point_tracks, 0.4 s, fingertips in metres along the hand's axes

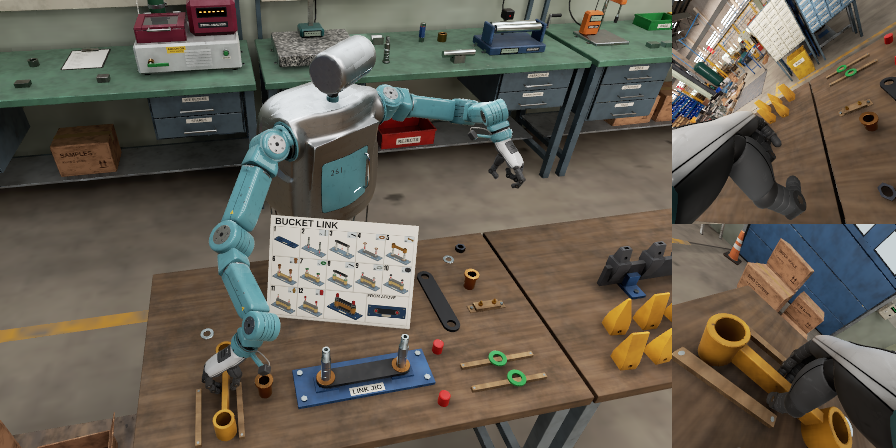R -277 407 1227, -2 79 62, -99 8 -14, 21, tips 16 28 124, 21 65 125, 4 64 125. L 527 -127 1540, -2 79 62, -61 -50 62, 33, tips 15 -14 109, 15 -80 110, 7 -44 74. Base. Camera 1118, 2 -79 -62
0: (217.8, 356.3, 1.152)
1: (232.4, 384.9, 1.230)
2: (215.5, 387.0, 1.224)
3 thumb: (0.016, 0.028, 0.124)
4 index: (0.021, 0.065, 0.125)
5 middle: (0.004, 0.064, 0.125)
10: (512.5, 148.7, 1.466)
11: (496.4, 178.7, 1.556)
12: (510.2, 186.2, 1.524)
13 thumb: (0.015, -0.014, 0.109)
14 index: (0.015, -0.080, 0.110)
15 middle: (0.007, -0.044, 0.074)
base: (0.000, 0.000, 0.000)

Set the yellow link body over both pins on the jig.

0: (219.1, 361.5, 1.165)
1: (229.1, 390.1, 1.240)
2: (221.0, 391.2, 1.238)
3 thumb: (0.018, 0.049, 0.118)
4 index: (0.021, 0.052, 0.121)
5 middle: (0.004, 0.057, 0.123)
10: (512.6, 148.7, 1.466)
11: (496.5, 178.6, 1.556)
12: (510.3, 186.2, 1.524)
